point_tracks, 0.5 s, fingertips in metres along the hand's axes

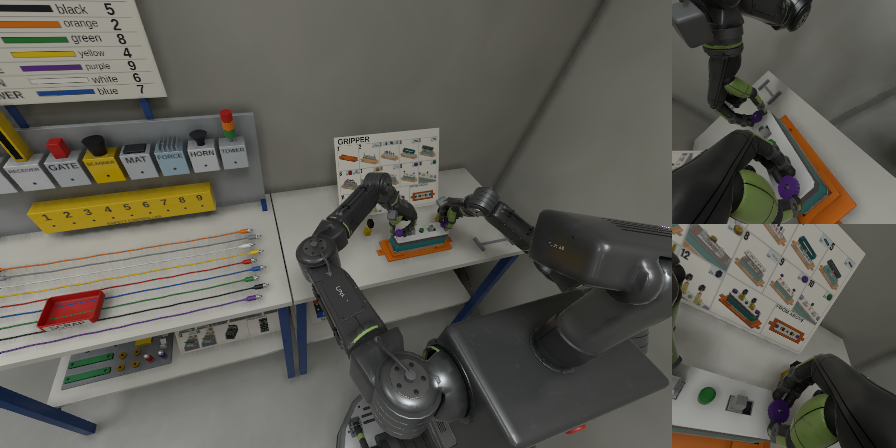R 374 -2 1027, -6 69 72, 2 -72 69, 21, tips 14 28 125, 25 64 126, 6 64 126, -10 40 66, -21 39 59. L 209 26 987, -7 69 72, -98 7 -16, 21, tips 16 -28 125, 24 -63 126, 6 -64 126, -10 -40 66, -21 -39 59. Base. Camera 815, 7 -69 -72
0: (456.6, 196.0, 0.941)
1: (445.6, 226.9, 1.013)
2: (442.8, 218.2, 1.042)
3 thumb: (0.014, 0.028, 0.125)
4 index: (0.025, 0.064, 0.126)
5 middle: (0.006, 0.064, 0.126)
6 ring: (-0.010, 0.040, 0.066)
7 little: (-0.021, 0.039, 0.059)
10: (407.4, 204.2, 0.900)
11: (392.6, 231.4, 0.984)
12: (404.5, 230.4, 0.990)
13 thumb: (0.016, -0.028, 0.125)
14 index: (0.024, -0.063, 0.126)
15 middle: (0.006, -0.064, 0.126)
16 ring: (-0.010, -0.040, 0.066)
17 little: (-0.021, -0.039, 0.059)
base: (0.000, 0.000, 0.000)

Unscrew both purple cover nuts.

0: (456.6, 195.9, 0.942)
1: (446.7, 224.9, 1.020)
2: (442.1, 220.3, 1.035)
3 thumb: (0.016, 0.042, 0.120)
4 index: (0.023, 0.057, 0.123)
5 middle: (0.006, 0.057, 0.122)
6 ring: (-0.009, 0.040, 0.061)
7 little: (-0.021, 0.039, 0.055)
10: (407.4, 204.3, 0.900)
11: (395.9, 232.4, 0.981)
12: (401.1, 229.4, 0.992)
13 thumb: (0.016, -0.043, 0.121)
14 index: (0.023, -0.058, 0.124)
15 middle: (0.006, -0.059, 0.123)
16 ring: (-0.010, -0.040, 0.061)
17 little: (-0.021, -0.039, 0.056)
